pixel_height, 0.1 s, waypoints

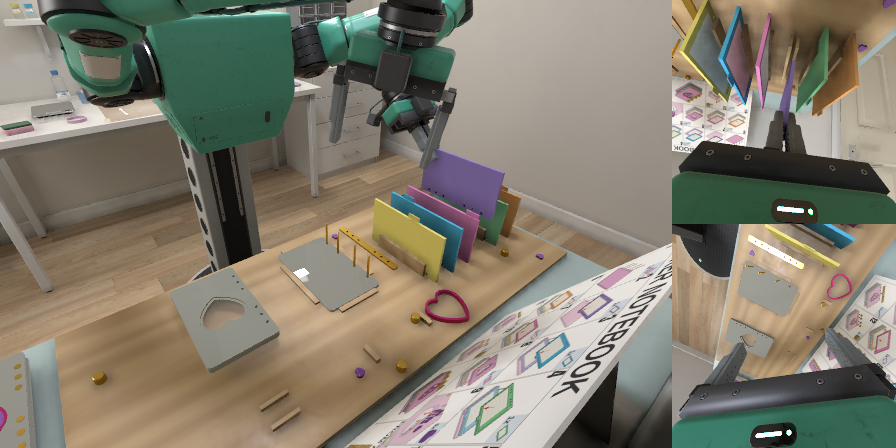R 55 165 437, -16 99 5, 94 17 -31, 110. L 197 280 683, 44 69 -57, 79 0 61, 4. Base. Camera 449, 0 55 84, 100 0 0

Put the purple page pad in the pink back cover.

R379144284500500500500 L433143192501499501496 B500500500
